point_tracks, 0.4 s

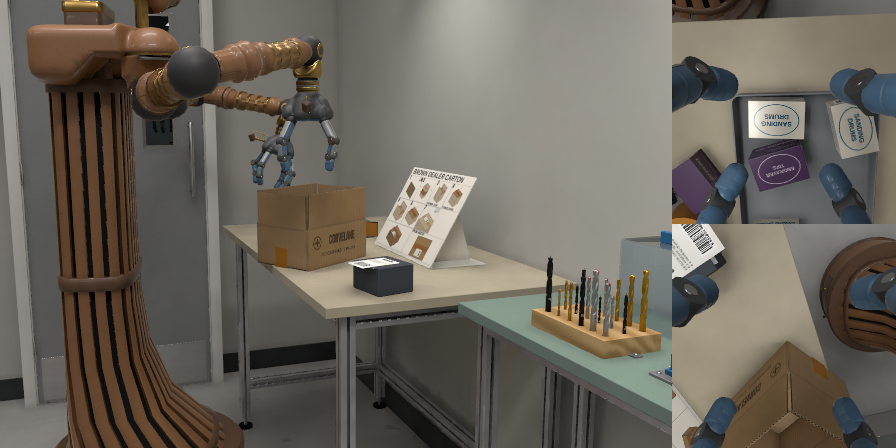R -72 -159 1853, 0 99 16, -71 -11 69, 132, tips 0 -76 179, 75 0 179, 0 76 179, -75 0 179. L -249 -154 2672, -27 96 4, -86 -26 44, 97, tips 0 59 179, 58 0 179, 0 -58 179, -58 -1 179. Base. Camera 467, 0 -99 -16
0: (307.0, 114.9, 1.834)
1: (328.0, 163.3, 1.801)
2: (287.8, 160.3, 1.906)
3: (0.000, -0.076, 0.179)
4: (0.075, 0.000, 0.179)
5: (0.000, 0.076, 0.179)
6: (-0.075, 0.000, 0.179)
10: (276.9, 150.7, 2.668)
11: (255.5, 178.1, 2.698)
12: (281.3, 185.5, 2.646)
13: (0.000, 0.059, 0.179)
14: (0.058, 0.000, 0.179)
15: (0.000, -0.058, 0.179)
16: (-0.058, -0.001, 0.179)
base: (0.000, 0.000, 0.000)

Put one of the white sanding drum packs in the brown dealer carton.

0: (307.0, 114.8, 1.834)
1: (328.1, 163.2, 1.801)
2: (287.7, 160.2, 1.906)
3: (0.000, -0.075, 0.179)
6: (-0.076, 0.000, 0.179)
10: (270.9, 165.4, 2.746)
11: (248.2, 191.2, 2.761)
12: (275.6, 199.4, 2.729)
14: (0.059, 0.000, 0.179)
16: (-0.059, 0.000, 0.179)
